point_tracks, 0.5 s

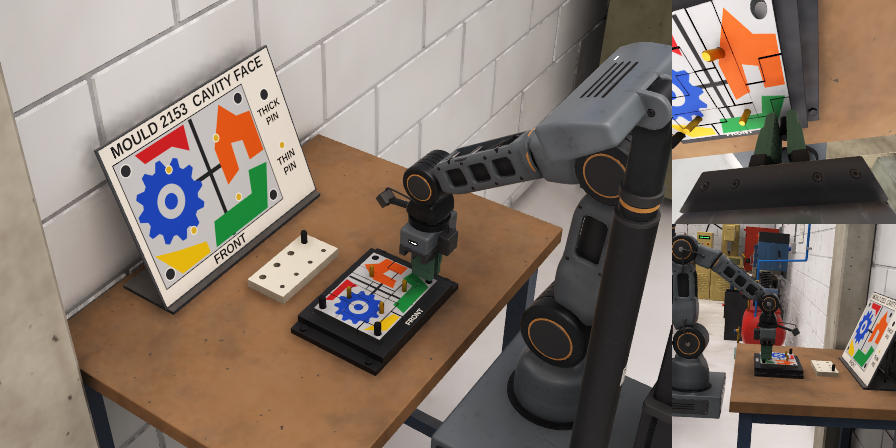R 153 74 1687, 1 78 62, 59 -50 63, 10. Base. Camera 1165, -2 -79 -62
0: (428.8, 210.6, 1.613)
1: (420.4, 271.3, 1.678)
2: (429.9, 261.8, 1.697)
base: (0.000, 0.000, 0.000)

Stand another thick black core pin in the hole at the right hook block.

0: (428.6, 214.8, 1.618)
1: (418.6, 276.7, 1.680)
2: (431.2, 264.1, 1.705)
